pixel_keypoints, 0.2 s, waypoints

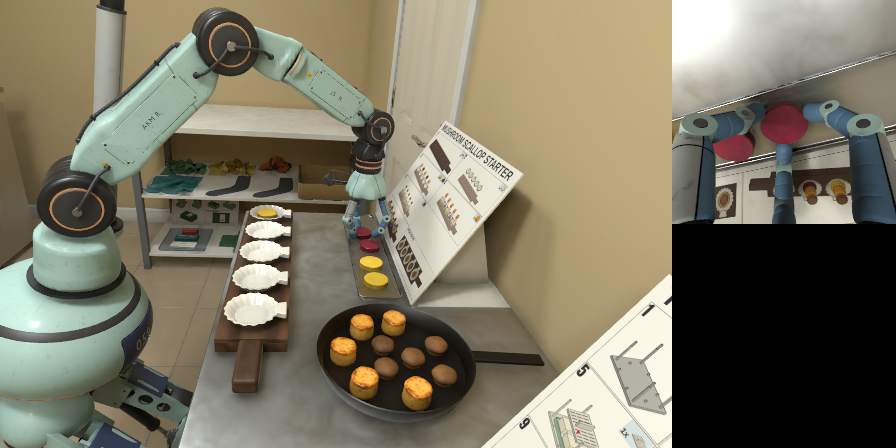R 63 14 1048, -7 91 41, 69 -26 68, 44, tips 0 -29 146, 26 15 146, -26 15 146. Base. Camera 466, 7 -91 -42

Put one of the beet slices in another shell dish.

R530437500518512505531503495t500504499i495497498m505497498 B500500500
